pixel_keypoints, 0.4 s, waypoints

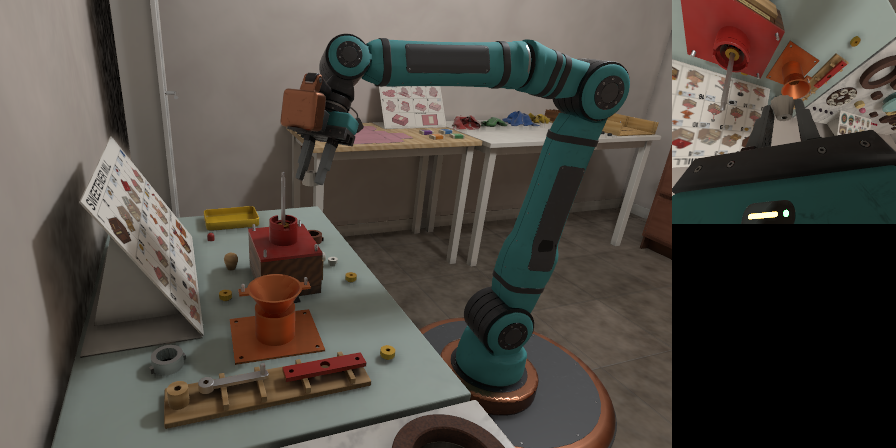R -47 -89 852, -28 96 -7, 88 22 -43, 30. Base. Camera 506, 4 -92 -39

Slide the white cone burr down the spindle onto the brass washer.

R467302554444386550463390559 B500500500
